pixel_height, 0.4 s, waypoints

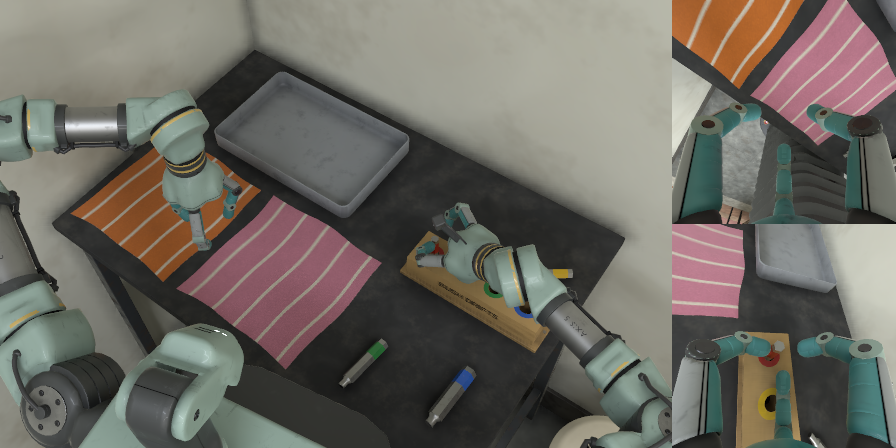R 122 1062 726, -38 61 70, 89 3 46, 38, tips 0 -25 133, 21 13 132, -28 15 135. L -263 985 720, 0 100 0, 84 0 54, 60, tips 0 38 147, 33 -19 147, -33 -19 147. Base. Camera 1153, -4 81 58, 100 5 0

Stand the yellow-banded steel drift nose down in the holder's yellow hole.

R466237115484539495505t500496500i503502500m503500498 L206222168500500500501t500500500i500500500m500500500 B500500500
